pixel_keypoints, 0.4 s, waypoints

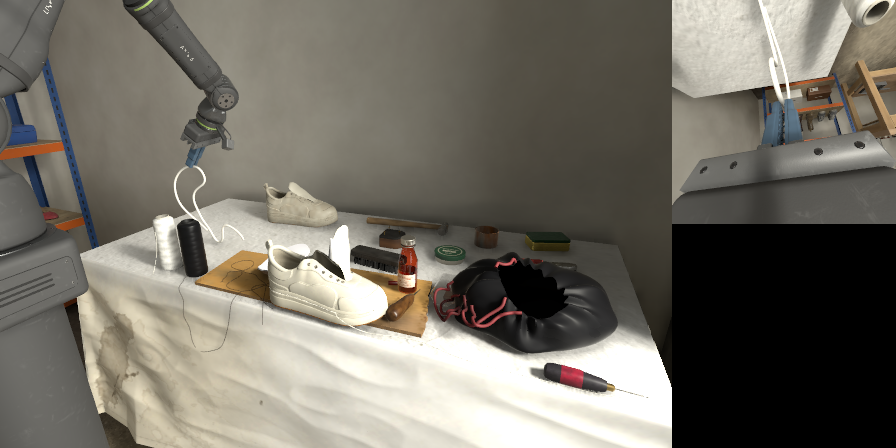R -402 -173 1075, -51 70 50, -36 35 -86, 5. Camera 1036, -4 -94 -34

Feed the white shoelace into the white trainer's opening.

R372319416358378417354380423
